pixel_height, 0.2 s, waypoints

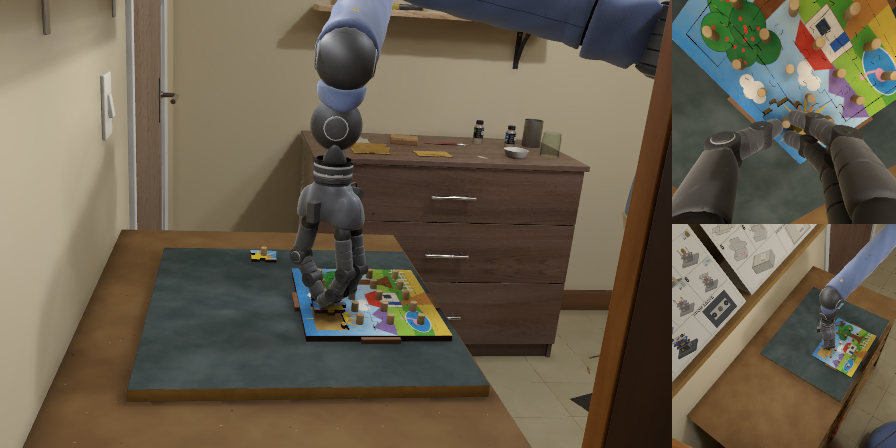R 12 444 1055, 0 100 0, 80 0 -60, 3, tips 0 -13 177, 15 14 178, -15 10 178. Base. Camera 510, 2 30 95, 100 -7 0

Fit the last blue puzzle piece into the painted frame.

R323291062500500500498t500501499i500499500m500500500 B500500500
